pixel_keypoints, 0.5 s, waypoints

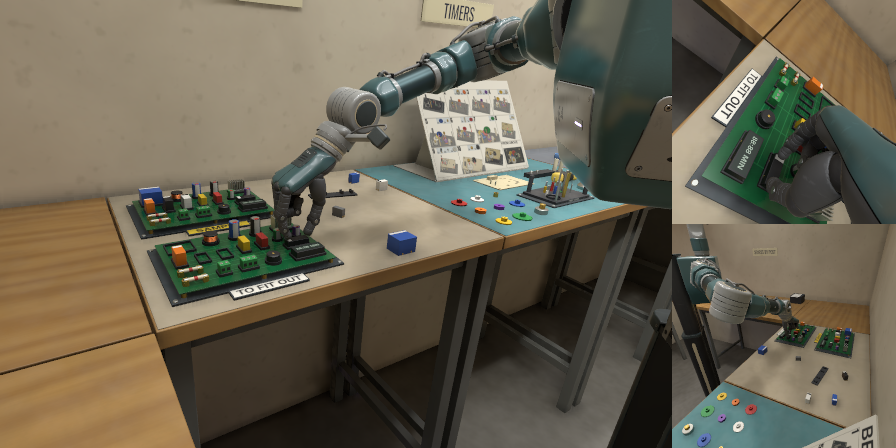R -64 10 718, -6 93 37, -85 15 -51, 12, tips 15 29 123, 15 67 125, 7 44 70, -10 41 63, -21 39 57. Base. Camera 1178, 5 -92 -38

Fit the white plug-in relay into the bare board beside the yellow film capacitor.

R498361627504454623483457616t500489501i500508500m499500504r500499503l501499503 B500500499
